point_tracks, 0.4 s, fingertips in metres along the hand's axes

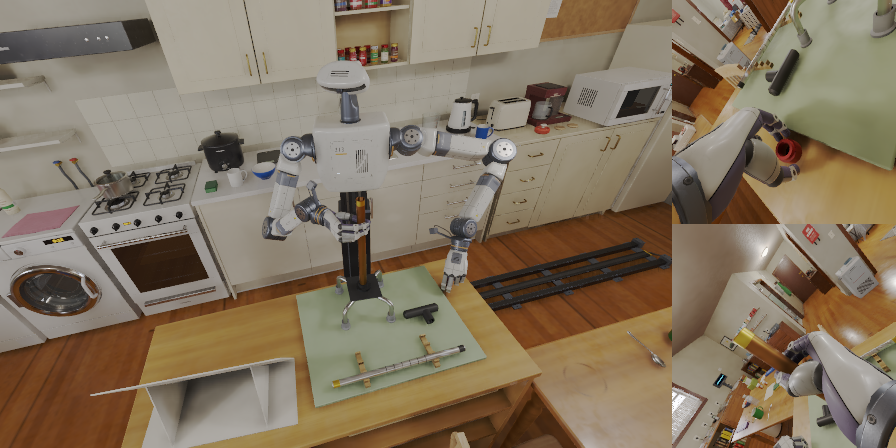R 92 -1 907, 99 -1 -10, -8 60 -80, 0, tips 18 45 122, 22 57 121, 5 56 120, -11 41 64, -22 39 60. L 428 225 1165, 8 80 60, 41 -57 71, 45, tips 15 -16 124, 24 -76 125, 6 -77 125, -10 -40 66, -22 -40 59. Base. Camera 927, -8 -80 -59
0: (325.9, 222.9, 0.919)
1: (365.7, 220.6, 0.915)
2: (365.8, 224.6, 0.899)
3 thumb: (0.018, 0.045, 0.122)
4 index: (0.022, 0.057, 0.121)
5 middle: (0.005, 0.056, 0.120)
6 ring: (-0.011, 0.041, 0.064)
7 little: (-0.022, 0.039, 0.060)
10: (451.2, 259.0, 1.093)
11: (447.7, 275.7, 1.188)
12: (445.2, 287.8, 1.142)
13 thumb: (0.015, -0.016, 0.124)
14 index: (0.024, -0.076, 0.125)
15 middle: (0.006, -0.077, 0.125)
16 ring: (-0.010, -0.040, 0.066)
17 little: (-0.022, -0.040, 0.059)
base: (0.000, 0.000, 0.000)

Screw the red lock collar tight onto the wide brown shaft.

0: (326.5, 225.1, 0.924)
1: (366.1, 222.5, 0.919)
2: (366.2, 226.6, 0.903)
3 thumb: (0.019, 0.068, 0.110)
4 index: (0.021, 0.047, 0.117)
5 middle: (0.005, 0.049, 0.115)
6 ring: (-0.011, 0.040, 0.067)
7 little: (-0.021, 0.039, 0.060)
10: (451.4, 259.3, 1.094)
11: (447.7, 277.1, 1.185)
12: (445.7, 287.0, 1.147)
13 thumb: (0.015, -0.023, 0.124)
14 index: (0.024, -0.070, 0.125)
15 middle: (0.006, -0.071, 0.125)
17 little: (-0.021, -0.039, 0.059)
